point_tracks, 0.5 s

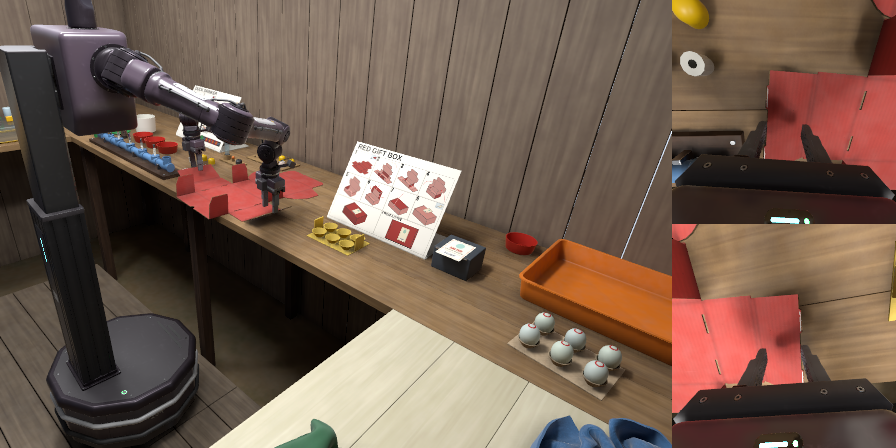R -233 -63 1559, -7 86 51, 69 41 -60, 48. L -599 -249 1891, 1 90 43, 70 30 -65, 49. Base. Camera 698, 6 -90 -44
0: (269.0, 174.3, 1.498)
1: (263.6, 201.7, 1.579)
2: (275.1, 209.0, 1.539)
10: (191.8, 137.7, 1.840)
11: (200.0, 167.0, 1.869)
12: (192.1, 163.5, 1.914)
base: (0.000, 0.000, 0.000)

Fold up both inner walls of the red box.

0: (256.6, 160.0, 1.514)
1: (252.1, 184.9, 1.605)
2: (262.8, 193.1, 1.570)
10: (195.6, 132.5, 1.780)
11: (207.2, 161.8, 1.805)
12: (199.9, 160.2, 1.851)
